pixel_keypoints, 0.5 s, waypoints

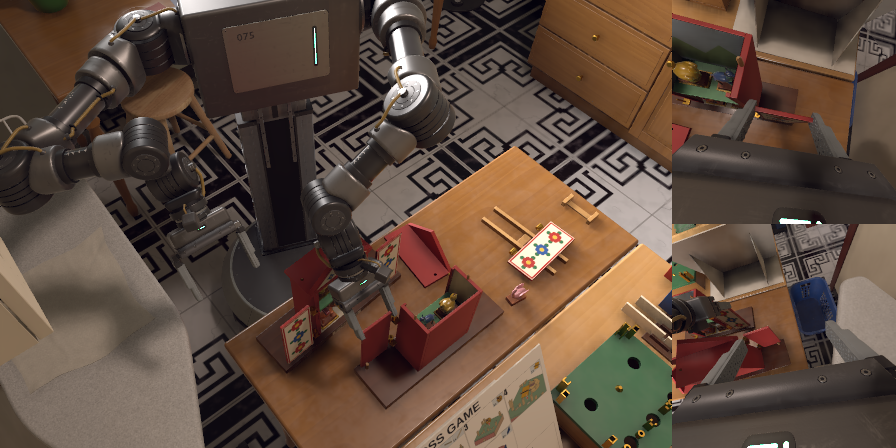R -204 99 1127, 42 87 24, -81 48 -33, 110. L 80 196 1225, 37 84 40, -79 51 -34, 74. Base. Camera 1314, -1 -58 -82

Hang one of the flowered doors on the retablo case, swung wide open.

R359493500 L517572501517666499559621503 B500500500
